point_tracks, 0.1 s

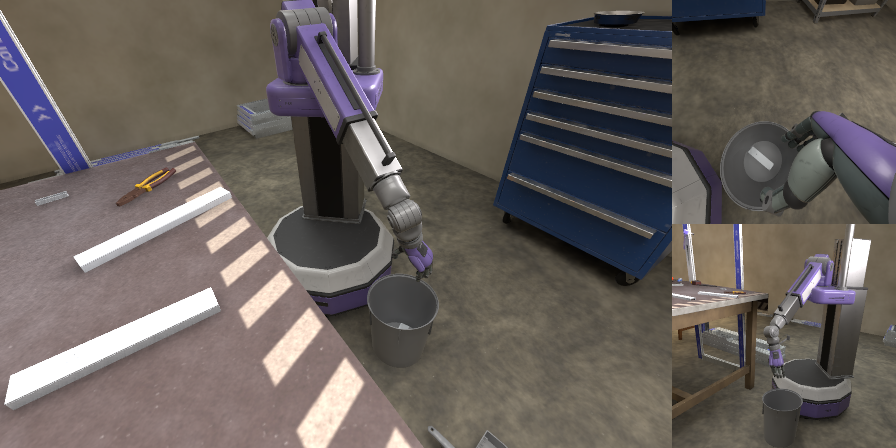R 218 116 943, -26 46 85, 87 49 0, 69, tips 15 5 122, 21 89 123, 4 89 123, -12 90 119, -27 87 105. Camera 1136, -5 -80 -60
0: (428.0, 245.8, 0.841)
1: (394.7, 254.5, 0.943)
2: (420.6, 269.0, 0.943)
3: (0.015, 0.005, 0.122)
4: (0.021, 0.089, 0.123)
5: (0.004, 0.089, 0.123)
6: (-0.012, 0.090, 0.119)
7: (-0.027, 0.087, 0.105)

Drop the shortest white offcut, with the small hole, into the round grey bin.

0: (429.6, 236.2, 0.821)
1: (395.1, 245.9, 0.923)
2: (421.9, 261.0, 0.923)
4: (0.021, 0.090, 0.123)
5: (0.004, 0.090, 0.123)
7: (-0.028, 0.091, 0.104)
